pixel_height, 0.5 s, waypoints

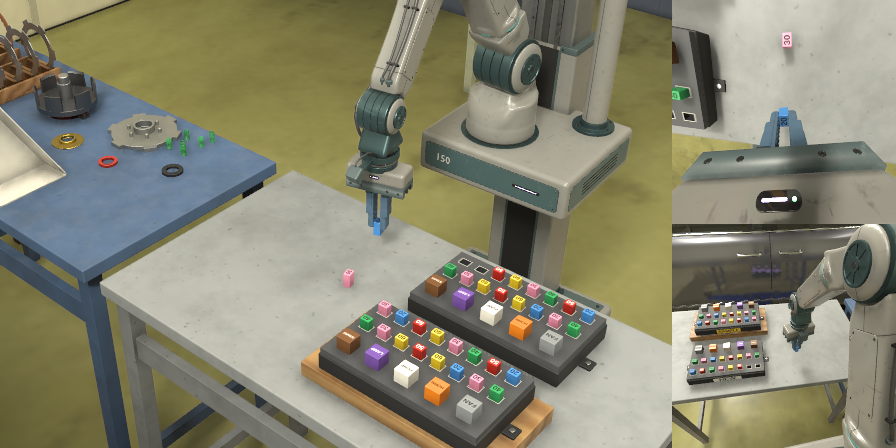R 78 1023 1503, 1 100 0, -90 1 44, 12. Camera 1107, 0 57 82, 100 0 0

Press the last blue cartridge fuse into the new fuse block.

R418227093501590500488
